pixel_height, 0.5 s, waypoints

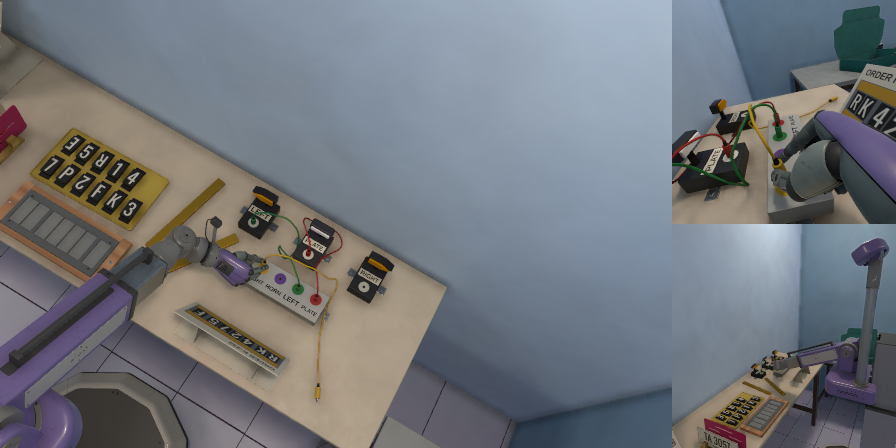R 17 1427 540, 65 64 41, 59 -7 -81, 0, tips 14 39 123, 16 63 122, 7 33 70, -8 29 64, -17 30 56. Camera 1504, 14 90 42, 99 -15 0

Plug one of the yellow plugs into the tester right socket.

R261263068501500500501t502510496i501491498m500500500r499500499l501500501
